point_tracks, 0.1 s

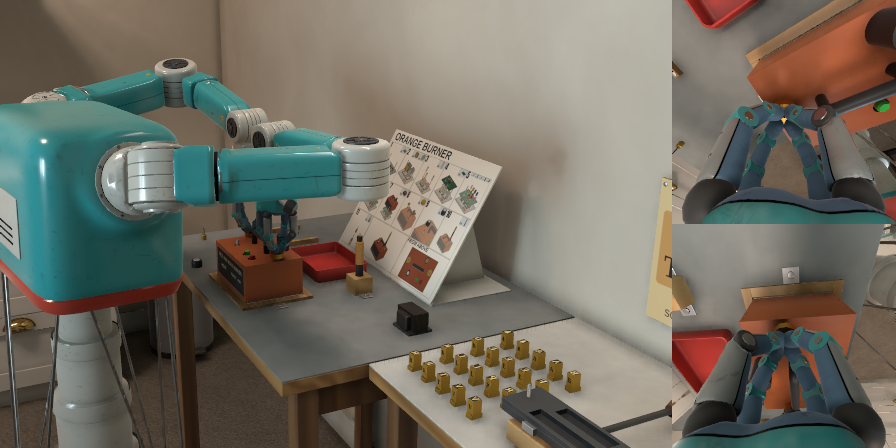R -115 45 1636, 0 95 30, -91 -12 39, 0, tips 0 -6 121, 6 0 121, 0 7 121, -6 0 121. L -179 4 1762, 0 95 30, 69 22 -69, 6, tips 0 10 123, 9 0 123, 0 -10 123, -10 0 123. Base. Camera 638, 0 -95 -30
0: (274.9, 186.9, 1.600)
1: (280.9, 246.8, 1.632)
2: (271.9, 245.5, 1.640)
3: (0.000, -0.006, 0.121)
4: (0.006, 0.000, 0.121)
5: (0.000, 0.007, 0.121)
6: (-0.006, 0.000, 0.121)
10: (248.1, 169.6, 1.726)
11: (253.9, 226.4, 1.753)
12: (246.3, 223.7, 1.771)
13: (0.000, 0.010, 0.123)
14: (0.009, 0.000, 0.123)
15: (0.000, -0.010, 0.123)
16: (-0.010, 0.000, 0.123)
base: (0.000, 0.000, 0.000)

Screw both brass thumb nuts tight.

0: (274.8, 185.2, 1.598)
1: (280.6, 245.3, 1.630)
2: (271.6, 243.9, 1.638)
3: (0.000, -0.005, 0.121)
4: (0.004, 0.000, 0.120)
5: (0.000, 0.004, 0.120)
6: (-0.003, 0.000, 0.120)
10: (248.0, 168.8, 1.726)
11: (253.3, 225.6, 1.753)
12: (245.8, 222.9, 1.771)
13: (0.000, 0.009, 0.123)
14: (0.010, 0.000, 0.123)
15: (0.000, -0.010, 0.124)
16: (-0.010, 0.000, 0.124)
